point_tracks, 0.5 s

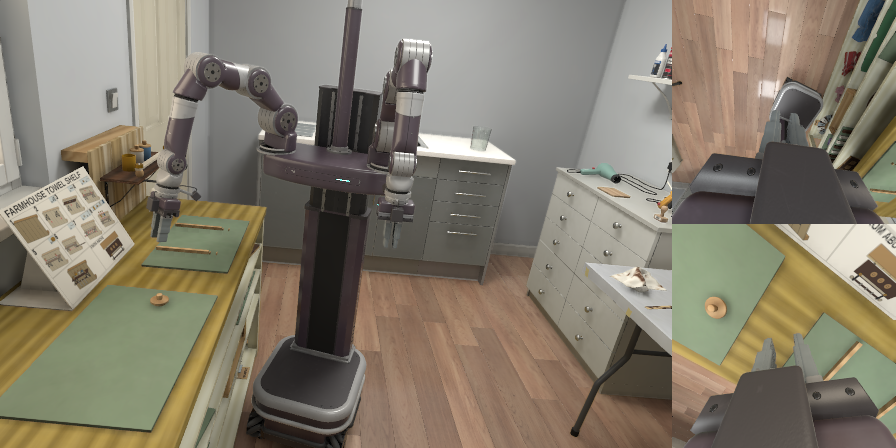R -521 34 1411, -25 94 22, -70 -33 64, 28. L 151 51 1329, -10 93 37, -100 -9 -4, 13. Base. Camera 739, 10 -93 -37
0: (164.9, 195.6, 1.384)
1: (162.0, 237.4, 1.396)
2: (154.4, 231.7, 1.427)
10: (395.5, 200.6, 1.285)
11: (383.4, 240.8, 1.328)
12: (395.3, 241.9, 1.329)
base: (0.000, 0.000, 0.000)

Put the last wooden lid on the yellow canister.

0: (165.0, 228.5, 1.292)
1: (164.6, 273.1, 1.304)
2: (152.8, 267.4, 1.326)
10: (395.6, 200.7, 1.285)
11: (383.4, 240.9, 1.328)
12: (395.4, 241.9, 1.330)
